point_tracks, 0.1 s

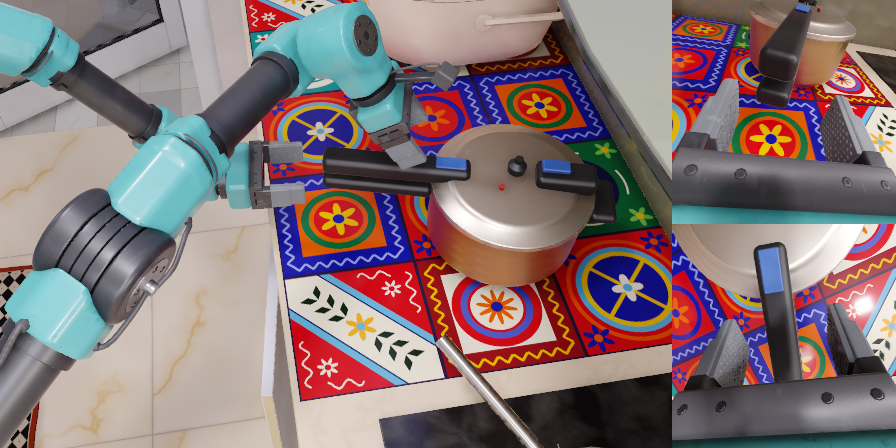R 107 -123 985, 53 55 64, -11 79 -60, 70. L -61 -79 1067, 100 -6 4, 7 80 -60, 73. Camera 1789, 0 -60 -80
0: (367.9, 78.0, 0.909)
1: (412.0, 114.1, 1.012)
2: (409.3, 159.7, 0.958)
10: (216.5, 175.7, 1.062)
11: (296.2, 195.0, 1.039)
12: (294.0, 149.1, 1.094)

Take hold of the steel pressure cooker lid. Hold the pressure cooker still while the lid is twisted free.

0: (369.5, 80.0, 0.912)
1: (414.1, 116.1, 1.015)
2: (411.0, 161.5, 0.960)
10: (217.9, 177.0, 1.062)
11: (297.6, 196.1, 1.039)
12: (295.4, 150.3, 1.094)
